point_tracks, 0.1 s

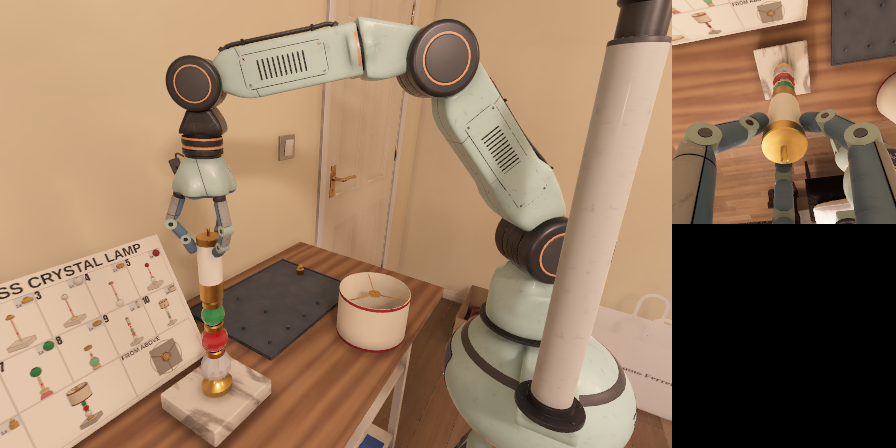R -213 33 613, -7 93 35, 94 -6 33, 34, tips 0 -25 147, 22 12 146, -22 12 146. Base. Camera 612, 7 -93 -35
0: (203.5, 172.7, 0.571)
1: (190.6, 244.1, 0.604)
2: (224.8, 241.7, 0.622)
3: (0.000, -0.025, 0.147)
4: (0.022, 0.012, 0.146)
5: (-0.022, 0.012, 0.146)
base: (0.000, 0.000, 0.000)

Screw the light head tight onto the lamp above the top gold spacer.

0: (203.5, 172.7, 0.571)
1: (194.8, 244.4, 0.604)
2: (220.7, 241.5, 0.622)
3: (0.000, -0.026, 0.147)
4: (0.023, 0.013, 0.146)
5: (-0.023, 0.013, 0.146)
